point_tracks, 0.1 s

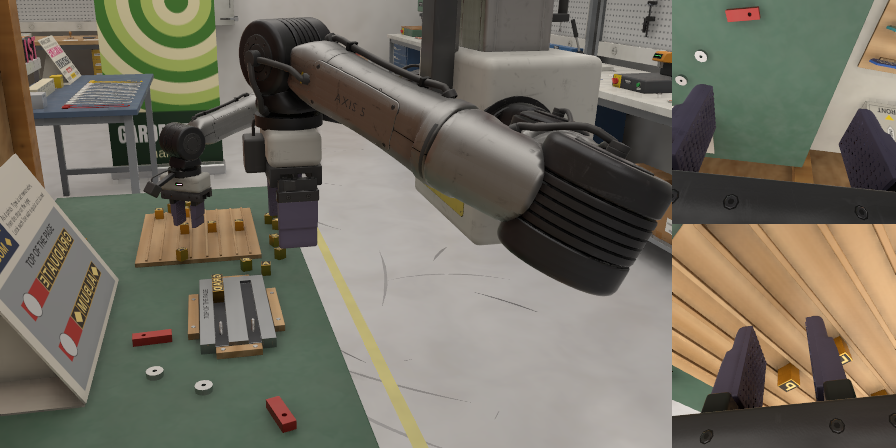R -321 -10 1465, 0 94 34, -95 -10 30, 33. L -49 -6 730, 0 94 34, 19 33 -92, 94. Base. Camera 551, 0 -94 -34
0: (183.4, 164.8, 1.425)
1: (198.5, 219.4, 1.457)
2: (177.0, 217.0, 1.473)
10: (287.6, 107.4, 0.690)
11: (297.7, 236.0, 0.678)
12: (283.9, 201.8, 0.783)
base: (0.000, 0.000, 0.000)

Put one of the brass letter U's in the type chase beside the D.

0: (178.2, 157.2, 1.487)
1: (192.0, 210.2, 1.516)
2: (173.1, 207.1, 1.538)
10: (287.4, 107.4, 0.690)
11: (297.6, 236.0, 0.678)
12: (283.8, 201.8, 0.783)
